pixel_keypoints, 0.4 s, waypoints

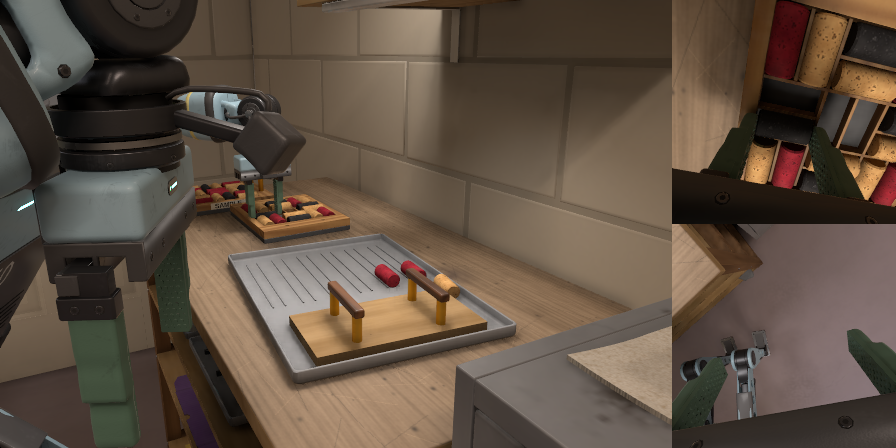R -112 81 338, 2 95 30, 3 30 -95, 110. L -152 -30 1206, 2 95 30, 90 -15 42, 48. Base. Camera 369, -2 -95 -30

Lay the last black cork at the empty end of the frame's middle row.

L426395500447473502411481498 B500500500
